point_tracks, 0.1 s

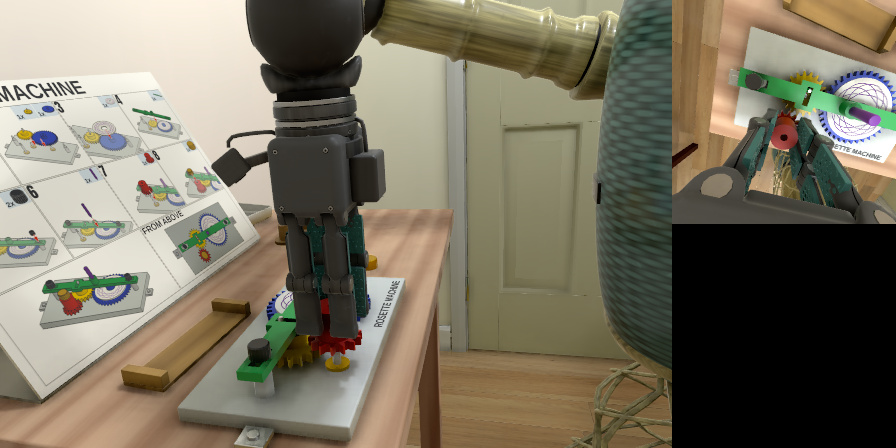R -3 69 448, 8 95 29, 28 -30 91, 27. Camera 268, -8 -95 -29
0: (319.1, 164.8, 0.413)
1: (323.2, 316.1, 0.426)
2: (339.2, 291.6, 0.469)

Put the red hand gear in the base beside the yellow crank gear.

0: (319.6, 172.4, 0.415)
1: (324.2, 322.2, 0.429)
2: (339.2, 298.5, 0.470)
